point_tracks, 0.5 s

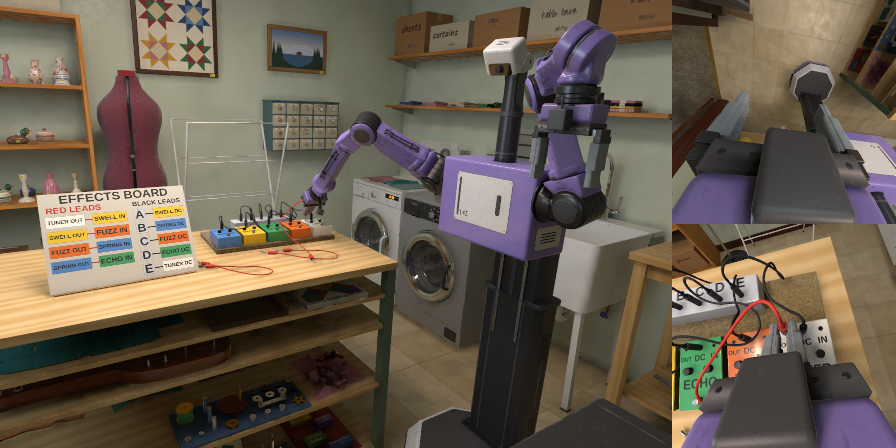R -125 -57 1901, -38 50 78, 87 -9 48, 12. L 403 -86 788, -3 96 26, -50 -24 83, 94. Base. Camera 1413, 3 -96 -26
0: (315.4, 194.3, 1.807)
1: (302.4, 210.1, 1.893)
2: (309.2, 209.5, 1.909)
10: (573.7, 104.8, 0.756)
11: (533.8, 170.1, 0.835)
12: (593.7, 179.9, 0.741)
base: (0.000, 0.000, 0.000)

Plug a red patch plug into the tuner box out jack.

0: (314.4, 200.0, 1.812)
1: (303.7, 215.1, 1.903)
2: (308.0, 214.7, 1.912)
10: (573.8, 104.8, 0.756)
11: (534.0, 170.2, 0.835)
12: (593.9, 179.9, 0.740)
